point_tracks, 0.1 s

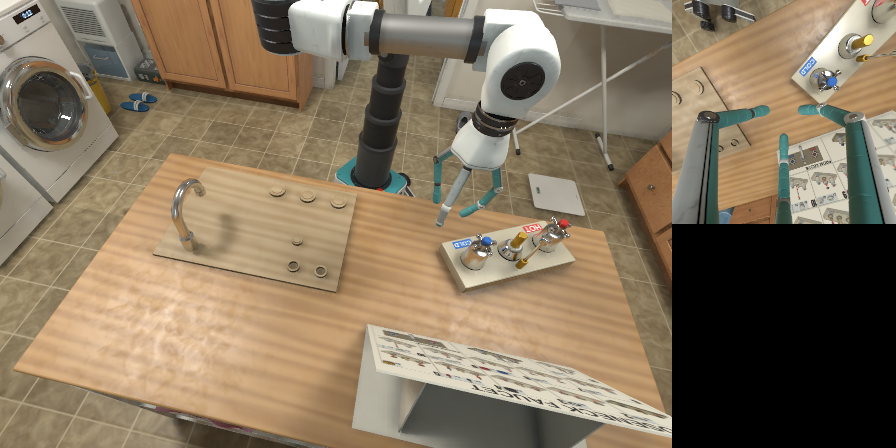R 218 -26 652, -5 59 80, 43 74 -52, 50, tips 0 -32 199, 28 16 199, -27 15 199. Base. Camera 698, 5 -59 -81
0: (469.2, 165.2, 0.556)
1: (435.7, 197.5, 0.670)
2: (457.4, 223.1, 0.634)
3: (0.000, -0.032, 0.199)
4: (0.028, 0.016, 0.199)
5: (-0.027, 0.015, 0.199)
base: (0.000, 0.000, 0.000)

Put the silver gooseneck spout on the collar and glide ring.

0: (426.4, 159.2, 0.555)
1: (404.7, 191.0, 0.673)
2: (414.7, 218.6, 0.633)
4: (0.028, 0.015, 0.199)
